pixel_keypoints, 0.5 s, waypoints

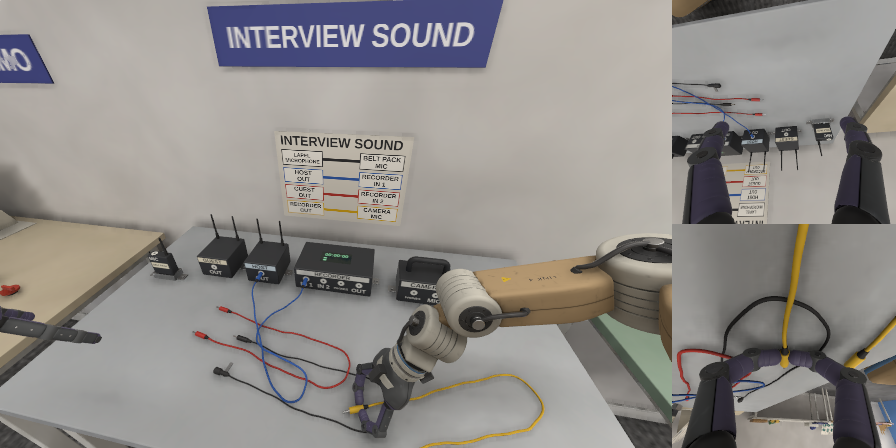R 43 353 491, -47 79 40, 18 53 -83, 6, tips 0 -11 130, 0 12 131. L -453 166 415, 13 48 87, -96 -14 22, 126, tips 0 75 146, 0 -74 147. Base. Head -5 32. Camera 561, 0 -85 -53

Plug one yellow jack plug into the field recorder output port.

R556724506520767499522785510t500515489i500474482 L127632502189637502254668502 B500499500
